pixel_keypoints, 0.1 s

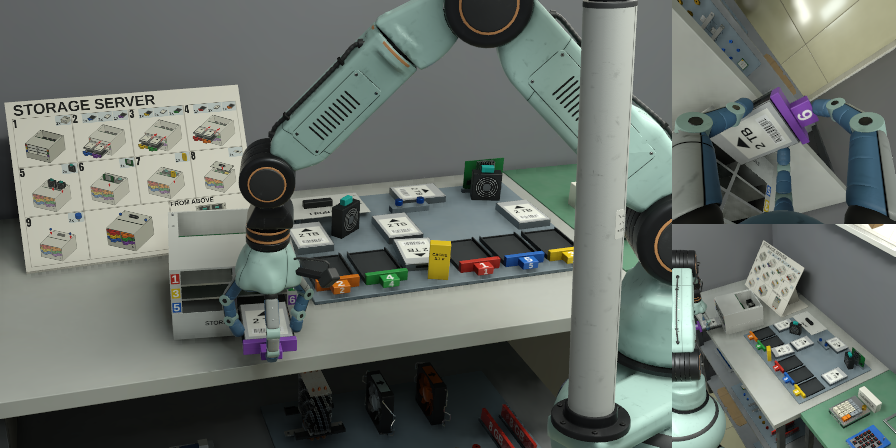R -96 158 1288, -3 89 45, -77 27 -58, 75, tips 0 -47 146, 38 21 146, -40 22 146. Base. Camera 763, 2 -90 -43

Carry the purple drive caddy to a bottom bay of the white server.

R433547507454641504409670511t499517497i483490496m520486494 B500500500
